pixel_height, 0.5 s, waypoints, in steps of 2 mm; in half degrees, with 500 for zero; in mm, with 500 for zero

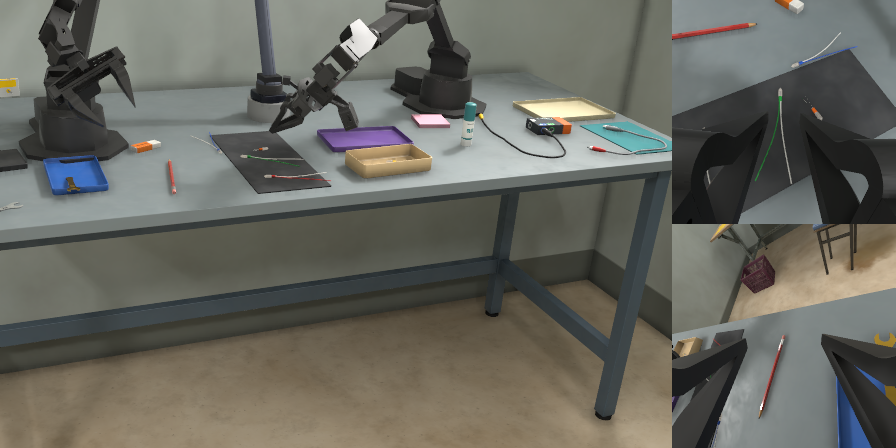R -369 497 1533, 66 58 -47, -74 44 -50, 66. L -85 563 1703, -64 77 6, 9 0 100, 28. Camera 1416, 3 41 91, 100 -6 0

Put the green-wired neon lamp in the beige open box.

L247133418500497500499
